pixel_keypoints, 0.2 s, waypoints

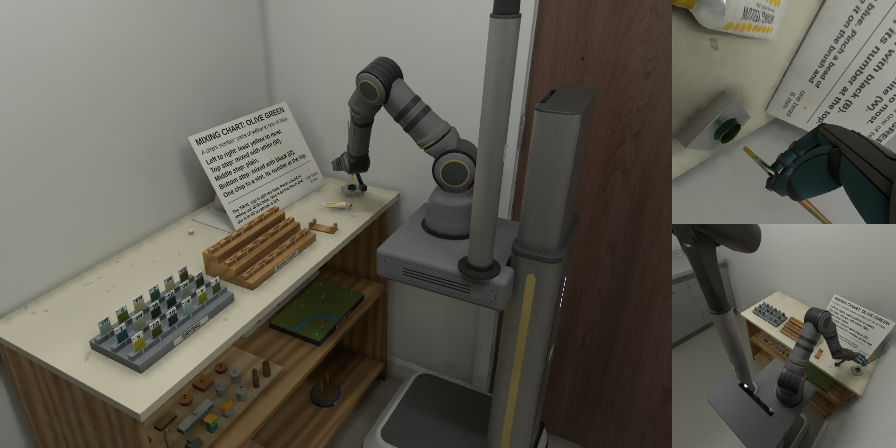R 47 -187 1737, 45 -12 88, -89 -4 45, 4, tips 13 31 105, 17 47 106, 3 49 105. Base. Camera 1535, -3 -89 -46

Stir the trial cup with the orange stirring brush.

R497413503515412505511412502t502509497i500493497m500498499 B500500500
